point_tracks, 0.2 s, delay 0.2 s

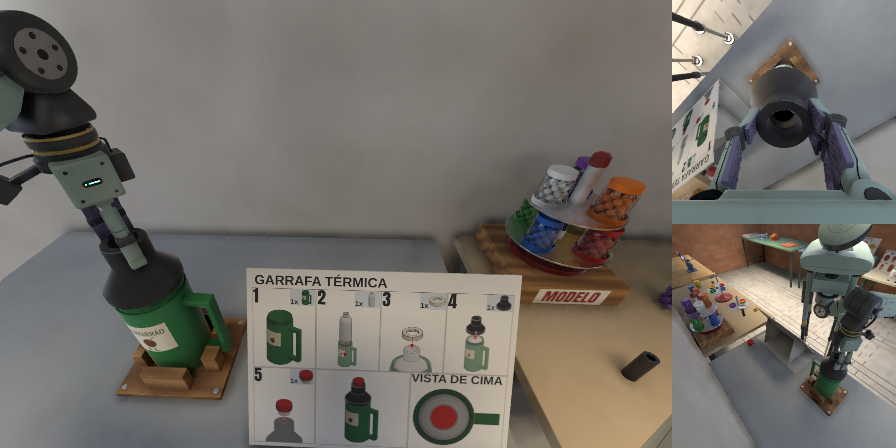R -312 33 414, 0 81 59, -75 -39 54, 58. Base. Camera 574, 0 -81 -59
0: (82.5, 171.4, 0.344)
1: (134.9, 257.2, 0.393)
2: (117.1, 234.3, 0.435)
base: (0.000, 0.000, 0.000)

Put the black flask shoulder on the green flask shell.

0: (85.6, 176.1, 0.347)
1: (136.0, 259.1, 0.400)
2: (120.2, 238.7, 0.437)
